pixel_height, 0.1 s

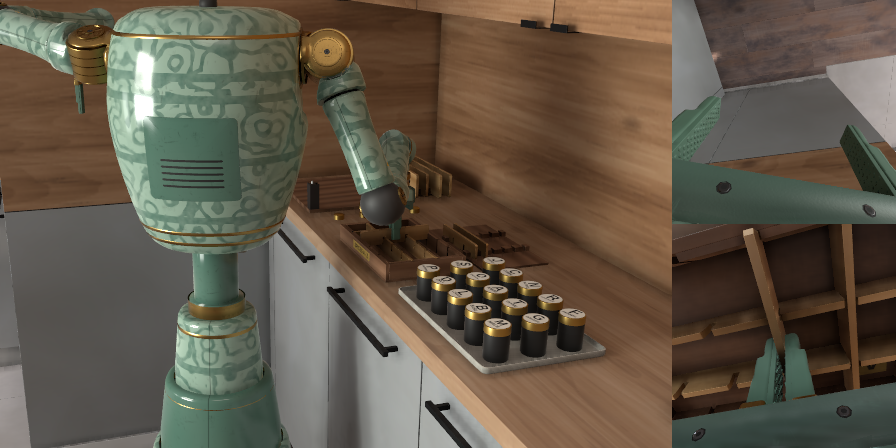R 147 625 1917, 1 100 -1, -31 1 95, 5. L -596 371 2156, 0 100 0, -100 0 6, 110. Base. Camera 674, 0 30 95, 100 -1 0

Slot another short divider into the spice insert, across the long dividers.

R394235044500500500495 L104108303
